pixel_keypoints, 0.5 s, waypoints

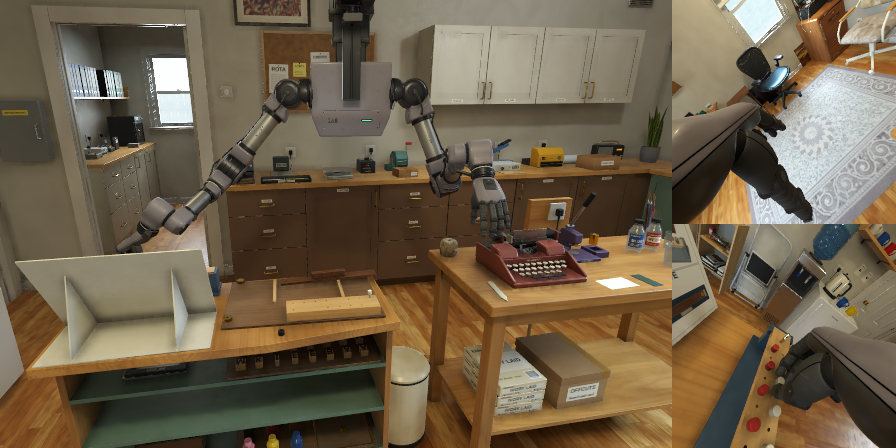R -660 150 1313, 0 94 33, -100 0 0, 9, tips 15 36 124, 22 62 125, 5 58 126, -12 43 56, -28 40 51. L 410 7 1144, 0 95 30, -1 -30 95, 96, tips 15 12 123, 26 -105 124, 5 -106 125, -16 -106 122, -40 -102 103. Base. Camera 1478, -1 -95 -30

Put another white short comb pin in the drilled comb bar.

R292509498305560498292560498t499491500i500504500m500506500r500498509l501498508 L646441500t500500500 B500500500
